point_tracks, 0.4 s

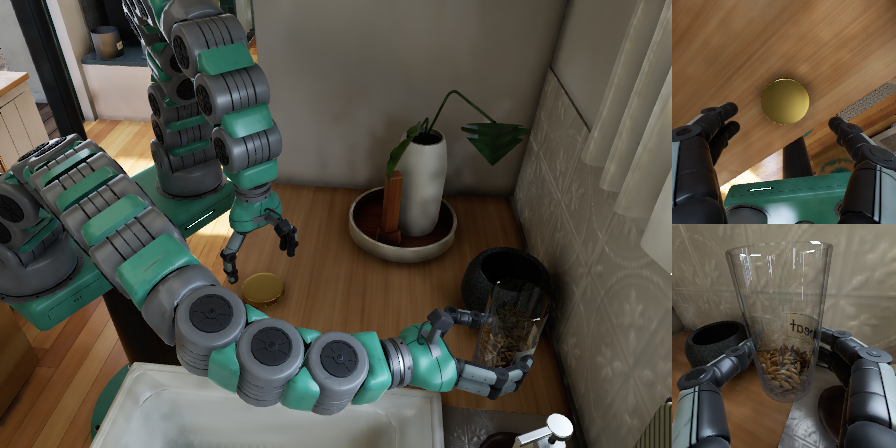R 219 158 665, 94 -7 34, 31 59 -75, 62, tips 0 -39 145, 12 40 147, -12 40 146. L -135 66 903, -1 79 62, -74 41 -53, 100, tips 0 59 145, 12 -58 147, -12 -58 147. Camera 1600, 1 -79 -62
0: (420.2, 356.5, 0.625)
1: (483.4, 319.2, 0.696)
2: (517.9, 366.5, 0.635)
3: (0.000, -0.039, 0.145)
4: (0.012, 0.040, 0.147)
5: (-0.012, 0.040, 0.146)
10: (253.8, 205.8, 0.829)
11: (231.5, 275.2, 0.871)
12: (286.7, 245.3, 0.935)
13: (0.000, 0.059, 0.145)
14: (0.012, -0.058, 0.147)
15: (-0.012, -0.058, 0.147)

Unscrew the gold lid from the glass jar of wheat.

0: (420.2, 356.2, 0.624)
1: (486.3, 322.9, 0.690)
2: (514.6, 361.5, 0.640)
3: (0.000, -0.003, 0.134)
4: (0.012, 0.010, 0.139)
5: (-0.012, 0.008, 0.138)
10: (253.7, 203.0, 0.825)
11: (231.1, 272.7, 0.867)
12: (286.5, 242.8, 0.931)
13: (0.000, 0.060, 0.145)
